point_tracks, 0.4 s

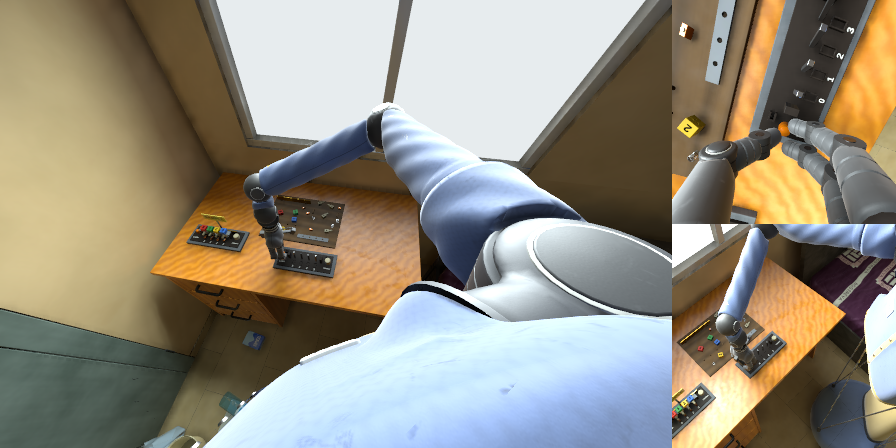R -240 120 974, 0 60 80, 8 80 -60, 4, tips 0 -15 176, 15 15 178, -15 8 176. Base. Head -30 53. Camera 1665, 0 -60 -80
0: (273.8, 235.2, 0.878)
1: (279.9, 248.3, 0.981)
2: (279.6, 253.0, 0.967)
3: (0.000, -0.015, 0.176)
4: (0.015, 0.015, 0.178)
5: (-0.015, 0.008, 0.176)
base: (0.000, 0.000, 0.000)
head: (-0.520, 0.920)

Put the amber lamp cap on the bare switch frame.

0: (274.2, 236.3, 0.885)
1: (280.2, 249.5, 0.986)
2: (279.9, 253.5, 0.974)
3: (0.000, -0.012, 0.175)
4: (0.015, 0.009, 0.176)
5: (-0.015, 0.008, 0.177)
